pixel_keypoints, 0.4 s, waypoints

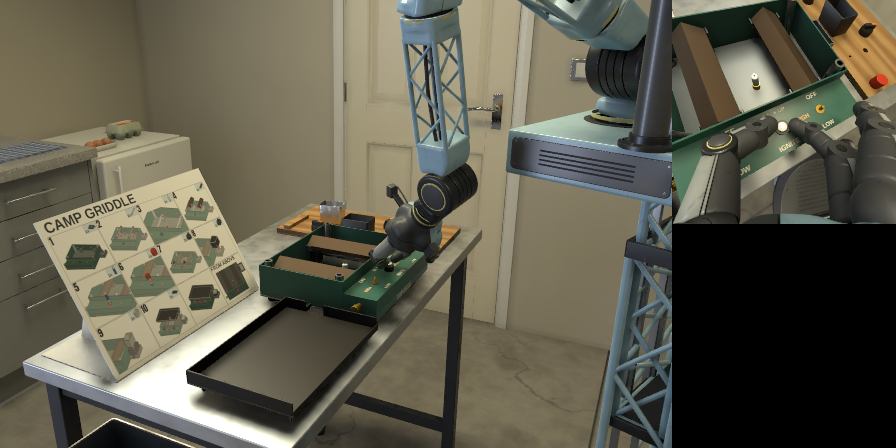R 118 74 1370, -30 50 81, 83 -28 48, 13, tips 0 -21 176, 30 98 175, 0 16 178, -30 95 177. Base. Camera 611, -1 -94 -33

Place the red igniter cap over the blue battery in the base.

R576493494546540494562532496t500499500i500517490m500504500r500522487
